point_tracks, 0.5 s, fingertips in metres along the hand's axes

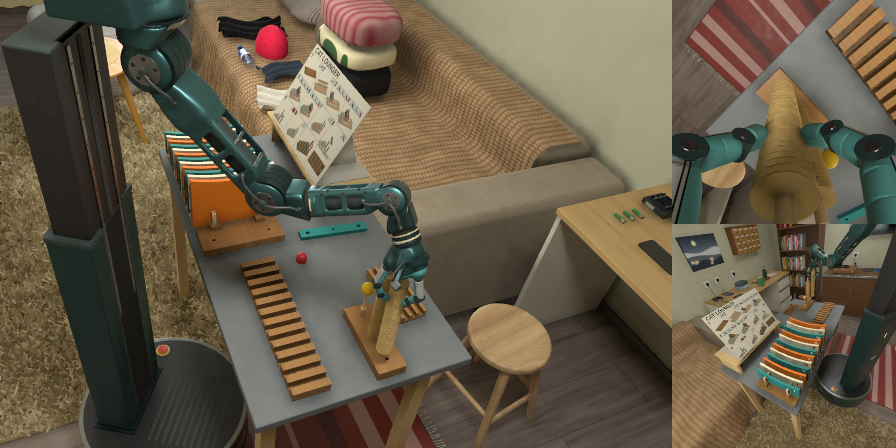R 137 159 1310, -11 75 66, -63 -56 53, 32, tips 0 -24 151, 21 12 152, -22 12 151. Base. Camera 2014, 11 -74 -66
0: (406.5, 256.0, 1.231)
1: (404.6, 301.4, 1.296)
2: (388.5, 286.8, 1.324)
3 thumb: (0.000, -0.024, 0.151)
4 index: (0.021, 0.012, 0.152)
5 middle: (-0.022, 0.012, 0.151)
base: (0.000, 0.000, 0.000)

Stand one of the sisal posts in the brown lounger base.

0: (372.4, 236.3, 1.249)
1: (370.7, 278.5, 1.322)
2: (356.6, 270.9, 1.334)
3 thumb: (0.000, -0.001, 0.140)
4 index: (-0.008, -0.004, 0.133)
5 middle: (0.008, -0.004, 0.133)
